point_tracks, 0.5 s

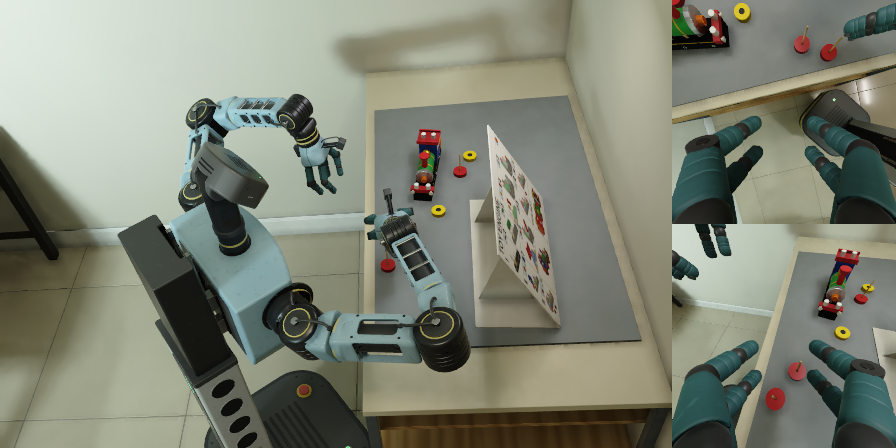R 128 -6 1757, -4 -12 99, 98 -21 1, 51, tips 19 -34 131, 19 34 131, -19 34 131, -19 -34 131. L -16 -111 1826, 37 69 63, -28 73 -63, 46, tips 19 32 131, 19 -31 131, -19 -32 131, -19 32 131. Base. Camera 2213, -13 -68 -72
0: (393.3, 227.0, 1.638)
1: (373.1, 223.7, 1.757)
2: (401.7, 217.7, 1.758)
3: (0.019, -0.034, 0.131)
4: (0.019, 0.034, 0.131)
5: (-0.019, 0.034, 0.131)
6: (-0.019, -0.034, 0.131)
10: (310.5, 143.9, 1.750)
11: (325.1, 188.6, 1.805)
12: (332.4, 170.7, 1.846)
13: (0.019, 0.032, 0.131)
14: (0.019, -0.031, 0.131)
15: (-0.019, -0.032, 0.131)
16: (-0.019, 0.032, 0.131)
base: (0.000, 0.000, 0.000)

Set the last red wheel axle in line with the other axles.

0: (393.1, 225.5, 1.643)
1: (372.9, 222.6, 1.761)
2: (401.7, 216.5, 1.762)
10: (310.6, 142.9, 1.756)
11: (325.1, 187.7, 1.810)
12: (332.5, 169.8, 1.852)
15: (-0.019, -0.031, 0.131)
16: (-0.019, 0.031, 0.131)
base: (0.054, 0.066, -0.109)
